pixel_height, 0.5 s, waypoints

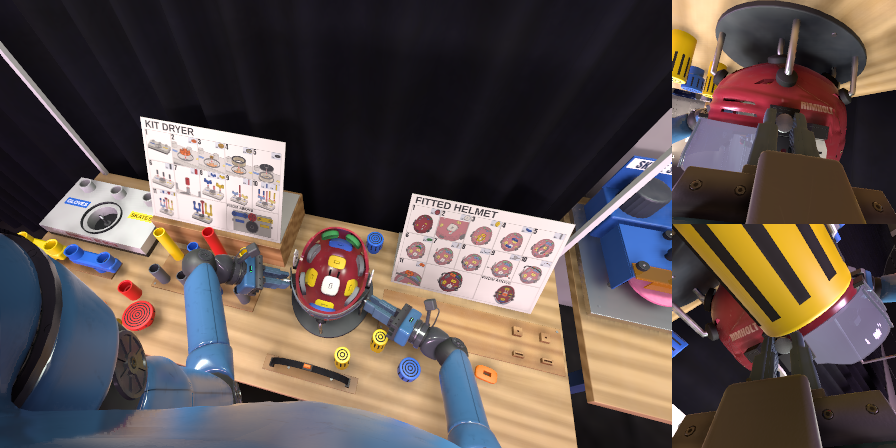R 94 841 314, -81 7 58, -54 -45 -71, 17. L -142 823 374, 78 62 11, -14 0 99, 17. Base. Head 14 56. Camera 971, 0 83 56, 100 0 0

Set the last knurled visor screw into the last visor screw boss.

R371303130500500500483 L284279147500500500491 B500500500 E500500
